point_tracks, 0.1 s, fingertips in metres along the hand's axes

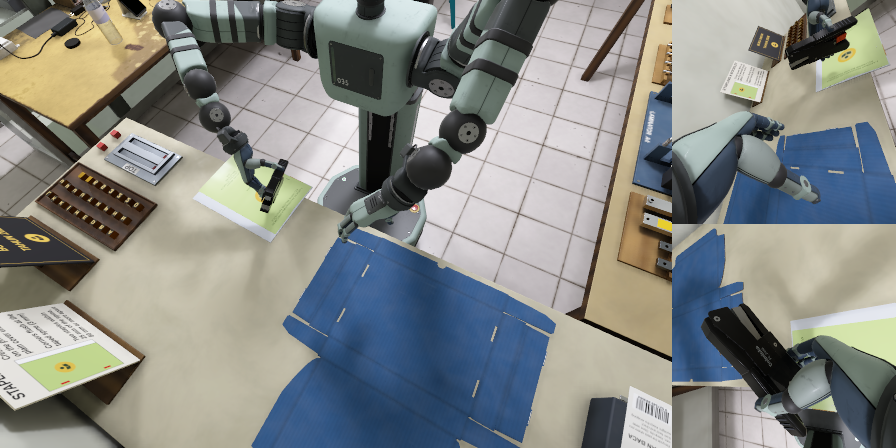R -149 -106 836, 94 33 10, -34 79 51, 63, tips 12 3 105, 17 82 106, 3 77 106, -11 77 102. L 63 3 693, 7 48 87, 98 -20 3, 81, tips 12 10 103, 17 -89 104, 3 -89 105, -10 -90 103. Base. Camera 1606, -6 -48 -87
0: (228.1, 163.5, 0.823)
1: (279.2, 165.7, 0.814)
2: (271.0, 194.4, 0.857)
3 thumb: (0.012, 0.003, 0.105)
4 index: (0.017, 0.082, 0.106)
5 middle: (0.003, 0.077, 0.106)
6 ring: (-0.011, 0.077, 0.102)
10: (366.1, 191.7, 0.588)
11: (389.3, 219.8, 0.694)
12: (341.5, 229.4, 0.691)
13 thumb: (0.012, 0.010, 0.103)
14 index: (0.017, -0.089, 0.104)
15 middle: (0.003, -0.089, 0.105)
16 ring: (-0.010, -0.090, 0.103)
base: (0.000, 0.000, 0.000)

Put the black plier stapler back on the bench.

0: (221.6, 162.3, 0.808)
1: (273.9, 168.1, 0.819)
2: (265.1, 192.5, 0.846)
3 thumb: (0.013, 0.033, 0.101)
4 index: (0.017, 0.070, 0.108)
5 middle: (0.004, 0.068, 0.106)
6 ring: (-0.010, 0.072, 0.102)
10: (366.1, 191.6, 0.588)
11: (389.2, 219.8, 0.694)
12: (341.5, 229.3, 0.691)
13 thumb: (0.013, 0.011, 0.104)
